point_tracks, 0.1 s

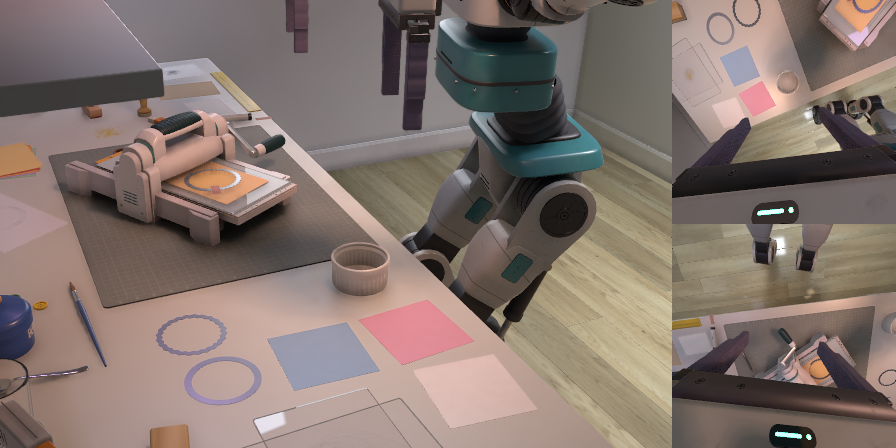R -73 -350 1572, -1 88 47, 15 46 -87, 128. L 89 -167 1170, -1 88 47, -15 -46 87, 128. Camera 698, 1 -88 -47
0: (295.1, -32.1, 1.516)
1: (291.5, 23.9, 1.637)
2: (300.2, 45.5, 1.507)
10: (404.2, 14.7, 1.114)
11: (388.7, 84.3, 1.235)
12: (412.2, 120.8, 1.106)

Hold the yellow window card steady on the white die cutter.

0: (295.1, -32.2, 1.516)
1: (291.5, 23.9, 1.637)
2: (300.2, 45.4, 1.507)
10: (404.2, 15.0, 1.114)
11: (388.6, 84.6, 1.235)
12: (412.2, 121.1, 1.106)
